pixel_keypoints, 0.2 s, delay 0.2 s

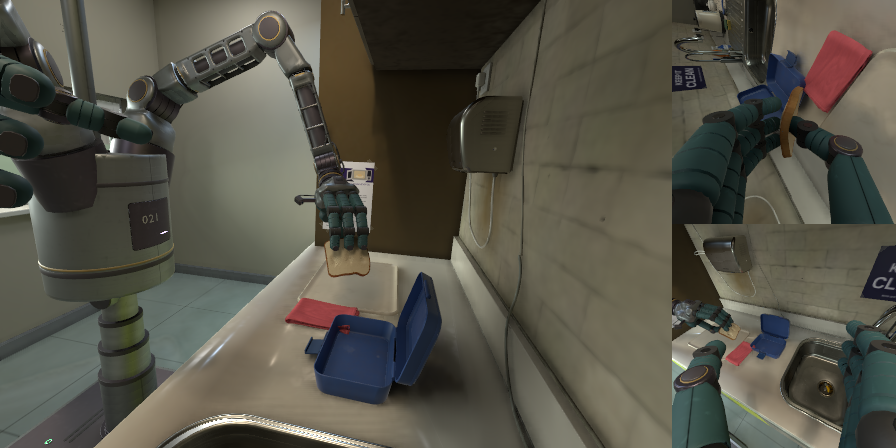R -256 -95 310, 89 32 33, 24 29 -93, 202, tips 0 -119 232, 37 116 235, 0 116 235, -37 116 235. L 28 56 797, 17 73 -66, -15 68 71, 7, tips 0 18 231, 37 -16 234, 0 -16 234, -37 -16 234. Camera 409, 4 -97 -22

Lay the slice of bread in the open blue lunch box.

R117276500293360500166363501 L519495398521554380522546385t500499500i500499500m500500500r500500500
